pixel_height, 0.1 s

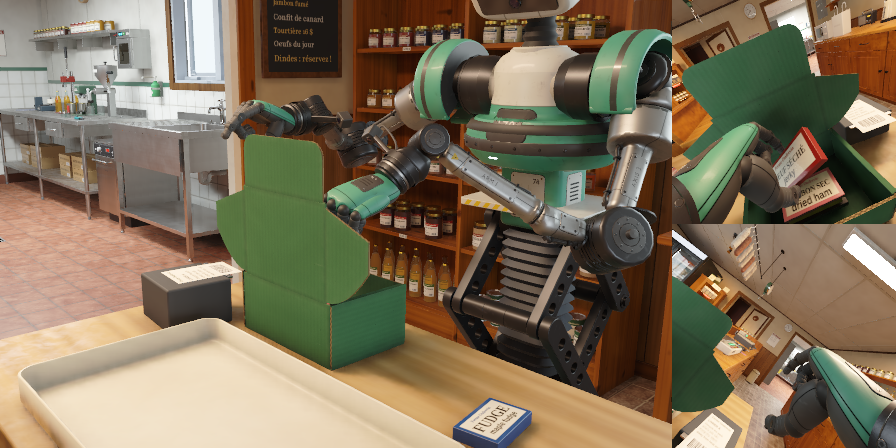R -171 131 1170, -51 65 -57, -43 -76 -48, 44, tips 15 6 124, 15 87 126, 6 43 74, -10 41 66, -21 39 59. L -14 262 968, -35 93 9, 74 21 64, 33, tips 15 -13 124, 15 -78 125, 6 -45 63, -10 -42 56, -22 -42 51. Base. Camera 403, 0 22 97, 100 0 0

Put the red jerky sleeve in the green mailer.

R239148271500500500501t500500500i500500500m500500499r500500500l500500500 L322258124503492505485t500491499i501509499m500500500r500500500l500500500 B500500500
